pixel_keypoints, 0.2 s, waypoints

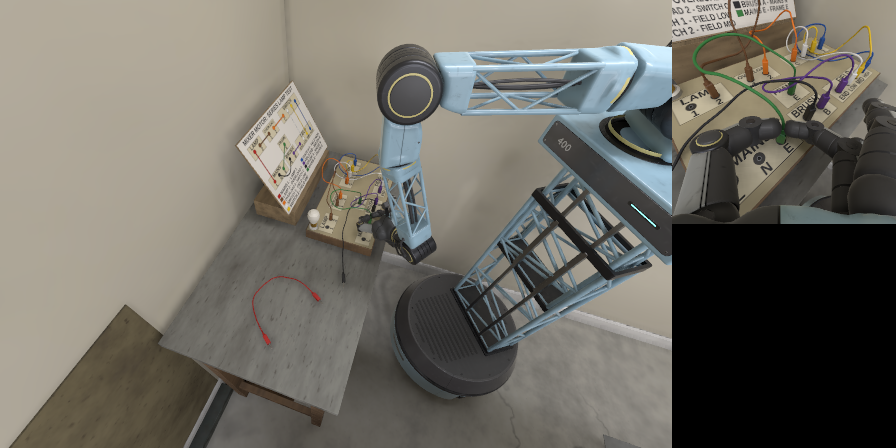R 124 -31 1114, -41 -35 84, 89 -36 28, 2, tips 0 -15 157, 30 107 170, 0 10 158, -30 108 169. Base. Camera 1732, 6 -61 -79

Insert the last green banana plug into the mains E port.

R550504502527490499538483505t500489502i500516489m500514503r500515489 B500500500
